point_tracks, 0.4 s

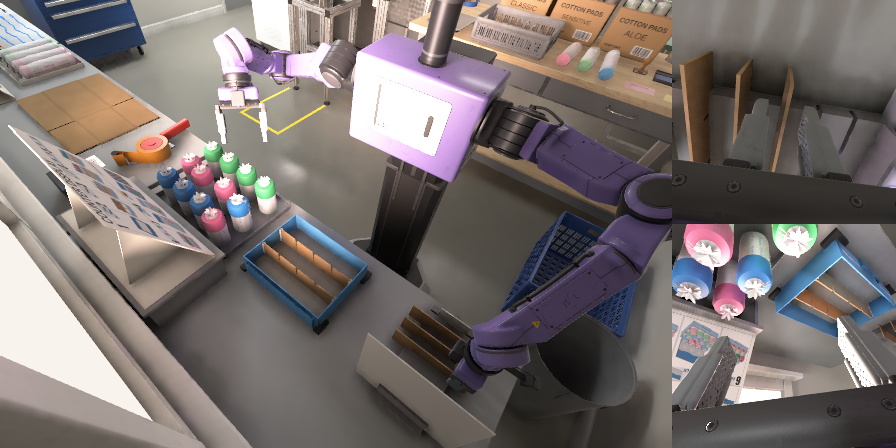R -241 -228 861, 4 94 33, 99 -9 14, 94. L 267 331 709, -4 63 78, -64 58 -51, 30. Base. Camera 808, 5 -63 -77
0: (237.6, 87.8, 0.822)
1: (221.6, 138.0, 0.853)
2: (265.8, 135.7, 0.869)
10: (479.0, 358.1, 0.616)
11: (452.5, 384.5, 0.697)
12: (462.7, 365.9, 0.722)
base: (0.000, 0.000, 0.000)

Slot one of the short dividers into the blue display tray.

0: (237.6, 87.9, 0.822)
1: (221.6, 138.0, 0.853)
2: (265.8, 135.7, 0.869)
10: (476.3, 360.1, 0.627)
11: (450.4, 386.1, 0.707)
12: (460.5, 367.7, 0.733)
